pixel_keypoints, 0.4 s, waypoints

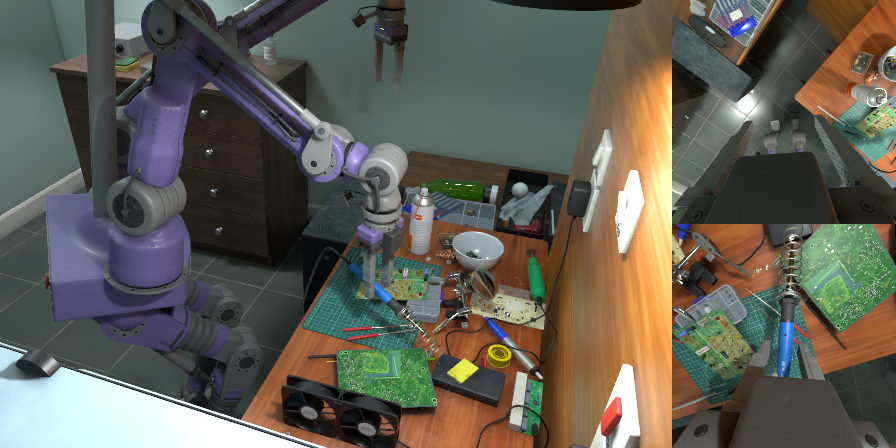R 77 114 1032, 0 85 53, -71 37 -59, 36. L 124 -346 1361, -1 84 54, 42 49 -76, 80. Camera 763, 1 -84 -54

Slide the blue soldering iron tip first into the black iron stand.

R544505496553575501527599493 L552212500
